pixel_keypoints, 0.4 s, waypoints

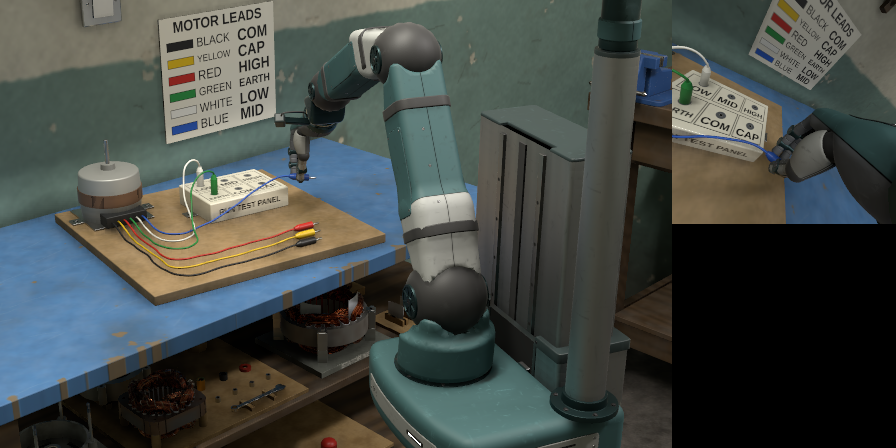R -70 -99 2042, -11 90 43, -21 -45 87, 6, tips 15 35 125, 23 56 125, 7 56 125. Base. Camera 760, 0 -93 -37

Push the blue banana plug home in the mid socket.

R471327492441400501442393498t503530487i498487495m498486493 B500500500
